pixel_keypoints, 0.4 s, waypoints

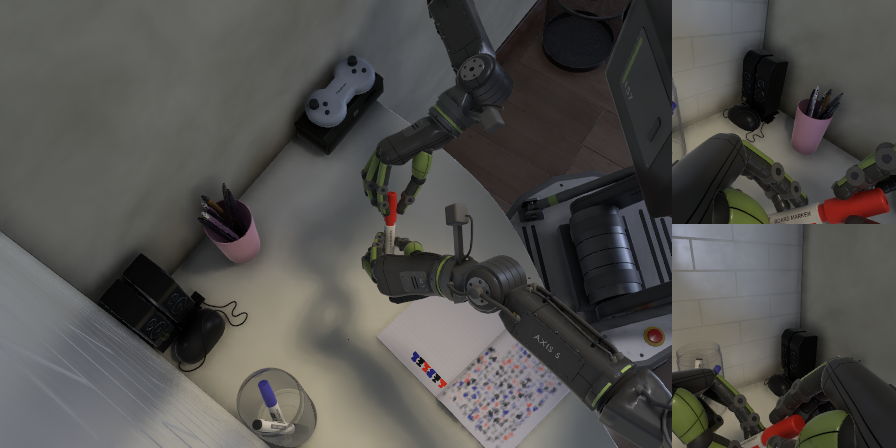R 91 -28 1144, -12 90 42, -98 -4 -19, 9, tips 14 40 125, 22 63 127, 4 64 127, -12 73 122, -27 75 110. L 77 32 1164, -14 -35 93, 94 -33 2, 9, tips 11 -29 125, 28 -50 125, 9 -56 125, -10 -38 58, -21 -41 53. Camera 1259, -10 -39 -91

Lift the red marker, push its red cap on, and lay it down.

R570365502564477502551476503t500516494i499492498m500491496 L566578500555526500543532500t508466487i491515493m496517491r500500500l500500501
